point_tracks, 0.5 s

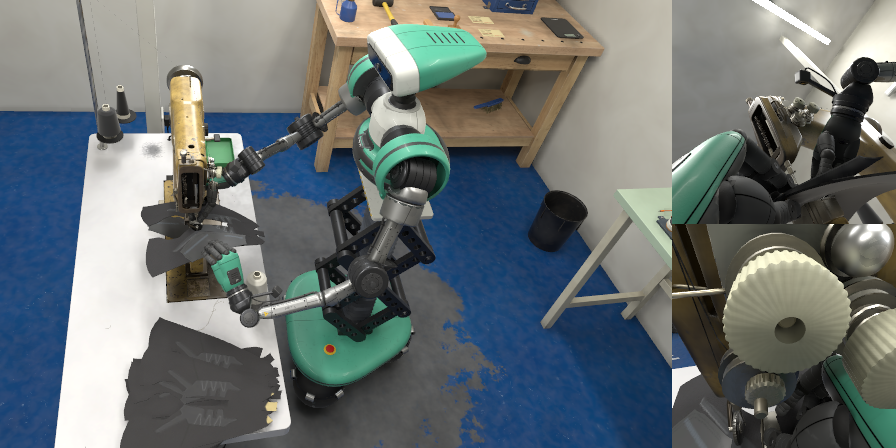R -393 -21 1579, -28 96 7, -96 -29 2, 6, tips 17 32 124, 16 62 126, 6 43 74, -9 40 66, -21 39 60. L -327 59 1534, -62 -51 59, -7 79 61, 0, tips 15 -37 126, 22 -52 126, 3 -50 126, -12 -47 122, -27 -49 110. Base. Camera 1367, 16 -69 -71
0: (206.5, 174.5, 1.571)
1: (199.4, 216.9, 1.579)
2: (190.6, 214.3, 1.580)
3: (0.017, 0.032, 0.124)
4: (0.016, 0.062, 0.126)
5: (0.006, 0.043, 0.074)
6: (-0.009, 0.040, 0.066)
7: (-0.021, 0.039, 0.060)
10: (237.8, 269.6, 1.463)
11: (215.2, 247.6, 1.540)
12: (214.7, 242.0, 1.528)
13: (0.015, -0.037, 0.126)
14: (0.022, -0.052, 0.126)
15: (0.003, -0.050, 0.126)
16: (-0.012, -0.047, 0.122)
17: (-0.027, -0.049, 0.110)
base: (0.000, 0.000, 0.000)

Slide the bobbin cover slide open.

0: (205.7, 171.4, 1.587)
1: (199.1, 213.5, 1.596)
2: (189.9, 210.8, 1.596)
3: (0.013, 0.031, 0.124)
4: (0.015, 0.063, 0.125)
6: (-0.009, 0.040, 0.067)
10: (237.5, 269.7, 1.464)
11: (214.9, 247.7, 1.541)
12: (214.4, 242.1, 1.528)
13: (0.017, -0.057, 0.118)
14: (0.019, -0.039, 0.121)
15: (0.004, -0.044, 0.123)
16: (-0.012, -0.048, 0.122)
